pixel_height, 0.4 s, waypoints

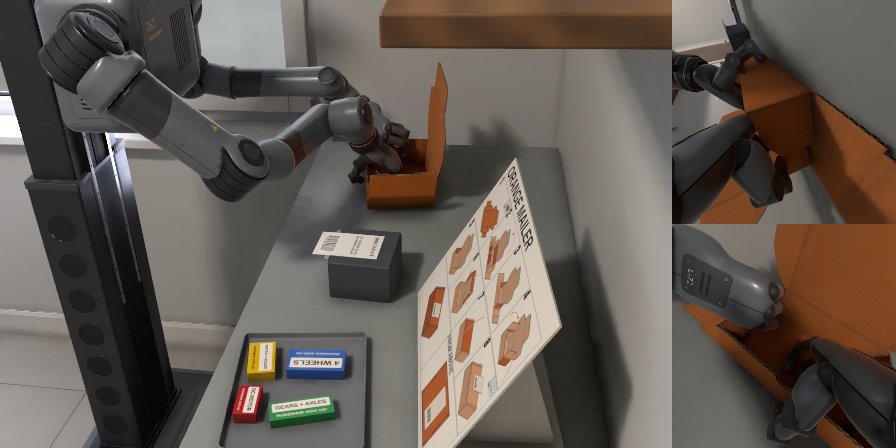R 44 770 1495, -28 93 24, 95 23 23, 28, tips 17 16 108, 27 78 110, 6 44 75, -13 40 66. L 138 732 1601, 90 44 5, -3 -4 100, 0, tips 16 -37 107, 24 -53 110, 6 -45 63, -14 -42 56. Base. Camera 778, -3 50 86, 100 5 0

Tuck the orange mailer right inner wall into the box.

R373187000499500502487t501508498i499492498m500500497r500500497 L412151031501500489500t505478487i498522480m500501500r500500500 B500500500
